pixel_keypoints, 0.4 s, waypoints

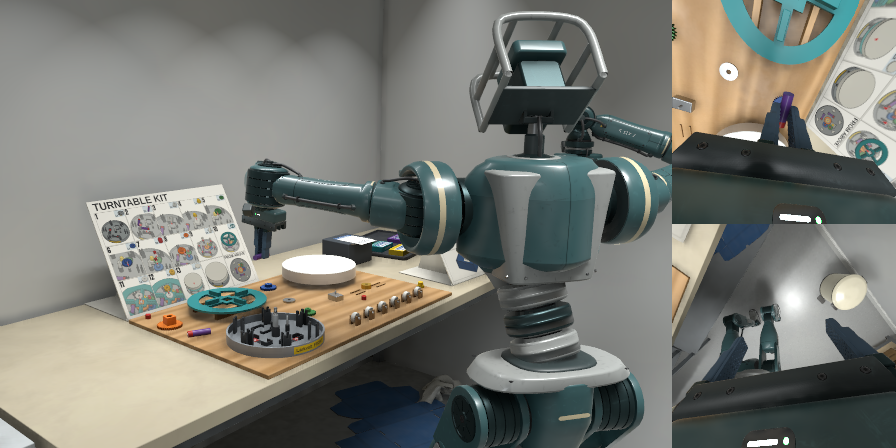R 597 -55 1625, -1 98 19, 97 -4 25, 110. L -191 74 1676, -8 96 26, -81 -22 54, 12. Base. Camera 531, 1 -98 -20

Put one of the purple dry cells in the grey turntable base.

R739394500 L435473426430544425436548428 B500500500
